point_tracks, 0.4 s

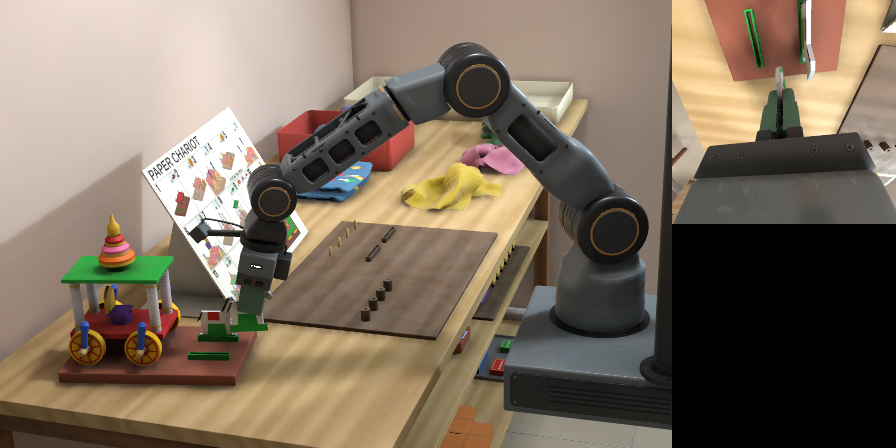R -132 124 1740, -19 91 37, 6 -37 93, 4. Base. Camera 815, -5 -94 -35
0: (263.1, 233.0, 1.696)
1: (249.0, 306.1, 1.729)
2: (251.1, 299.5, 1.752)
base: (0.000, 0.000, 0.000)

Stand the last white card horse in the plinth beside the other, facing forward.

0: (228.3, 247.7, 1.679)
1: (211.5, 320.8, 1.712)
2: (215.0, 313.8, 1.735)
